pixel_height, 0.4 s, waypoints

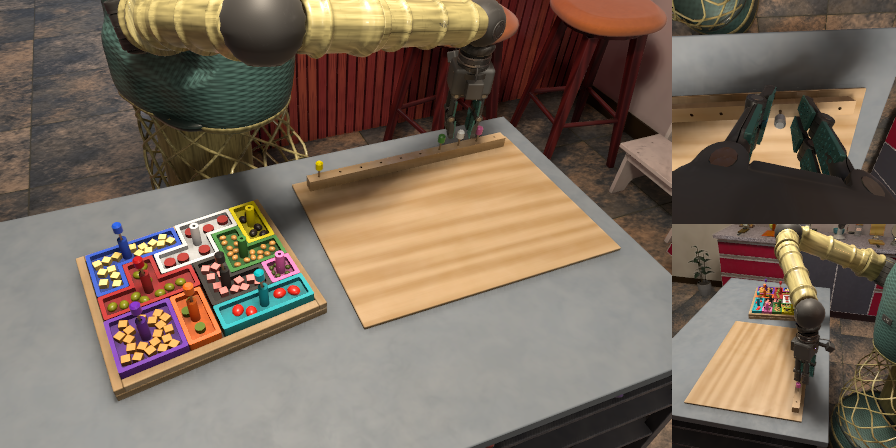R 278 673 1025, 0 100 4, 100 0 3, 32. Base. Camera 748, 1 69 73, 100 -2 0

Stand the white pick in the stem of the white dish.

R459124074500500500474 B500500500
